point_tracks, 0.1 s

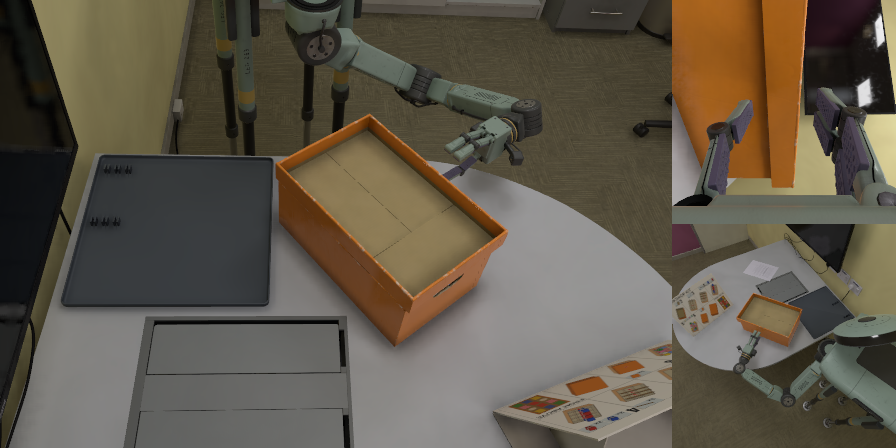R 248 -128 1307, -77 47 -43, 7 -61 -79, 66. Base. Camera 1098, 6 -61 -79
0: (489.5, 139.4, 1.358)
1: (447.7, 176.2, 1.340)
2: (456.5, 148.3, 1.273)
base: (0.000, 0.000, 0.000)

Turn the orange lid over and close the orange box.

0: (486.5, 141.2, 1.354)
1: (444.5, 178.2, 1.336)
2: (453.1, 150.3, 1.269)
